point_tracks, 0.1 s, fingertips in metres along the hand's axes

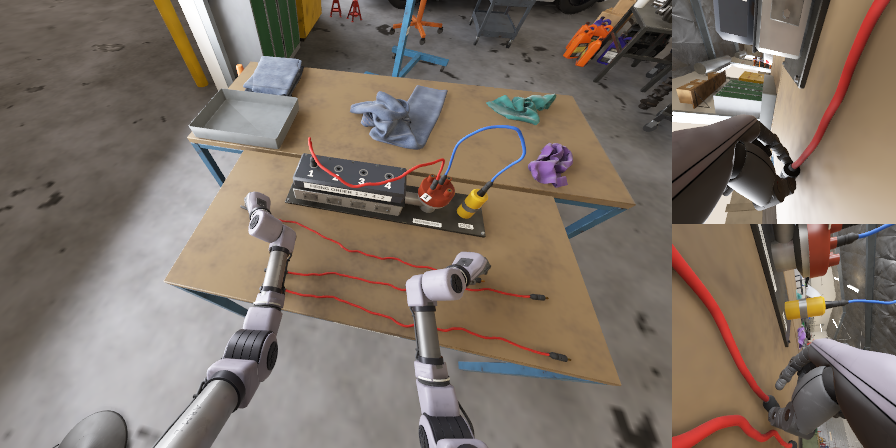R 425 156 692, 69 51 52, 38 -86 33, 12, tips 15 26 124, 22 63 125, 5 43 74, -11 40 65, -27 37 59. L -303 -50 822, -67 17 73, -16 92 -36, 2, tips 14 -34 123, 21 -59 124, 5 -45 62, -12 -43 56, -28 -41 51. Base. Head 0 59. Camera 697, 0 -51 -86
0: (457.0, 257.0, 0.629)
1: (471.8, 278.5, 0.686)
2: (473.7, 268.7, 0.697)
3 thumb: (0.015, 0.026, 0.124)
4 index: (0.022, 0.063, 0.125)
5 middle: (0.005, 0.043, 0.074)
6 ring: (-0.011, 0.040, 0.065)
7 little: (-0.027, 0.037, 0.059)
10: (267.1, 201.6, 0.734)
11: (251.6, 212.1, 0.818)
12: (253.4, 206.6, 0.826)
13 thumb: (0.014, -0.034, 0.123)
14 index: (0.021, -0.059, 0.124)
15 middle: (0.005, -0.045, 0.062)
16 ring: (-0.012, -0.043, 0.056)
17 little: (-0.028, -0.041, 0.051)
base: (0.000, 0.000, 0.000)
head: (-0.001, 1.031)

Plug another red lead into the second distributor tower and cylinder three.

0: (456.0, 258.2, 0.635)
1: (470.7, 279.4, 0.692)
2: (472.6, 270.0, 0.702)
3 thumb: (0.015, 0.027, 0.125)
5 middle: (0.005, 0.044, 0.073)
10: (267.0, 201.6, 0.734)
11: (251.6, 211.8, 0.818)
12: (253.2, 206.9, 0.825)
13 thumb: (0.019, -0.052, 0.117)
14 index: (0.020, -0.040, 0.116)
17 little: (-0.027, -0.040, 0.051)
